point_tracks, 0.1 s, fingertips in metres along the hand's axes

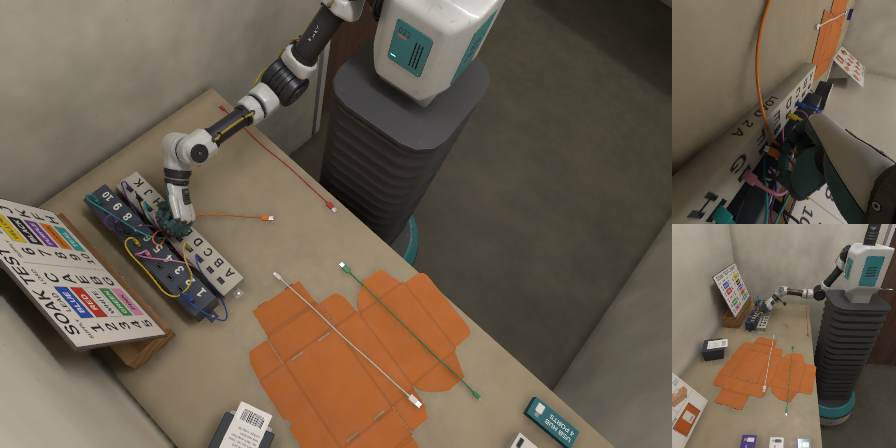R -441 21 1213, -70 67 23, 69 73 -2, 0, tips 17 38 107, 19 52 109, 7 44 67, -10 42 59, -21 41 53. Base. Camera 2041, 11 -40 -91
0: (191.5, 199.1, 1.185)
1: (159.0, 228.4, 1.213)
2: (164.3, 234.2, 1.212)
3 thumb: (0.017, 0.038, 0.107)
4 index: (0.019, 0.052, 0.109)
5 middle: (0.007, 0.044, 0.067)
6 ring: (-0.010, 0.042, 0.059)
7 little: (-0.021, 0.041, 0.053)
base: (0.000, 0.000, 0.000)

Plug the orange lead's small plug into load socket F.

0: (191.6, 199.2, 1.185)
1: (159.1, 228.5, 1.213)
2: (164.4, 234.2, 1.213)
3 thumb: (0.018, 0.042, 0.105)
4 index: (0.020, 0.048, 0.107)
5 middle: (0.007, 0.044, 0.066)
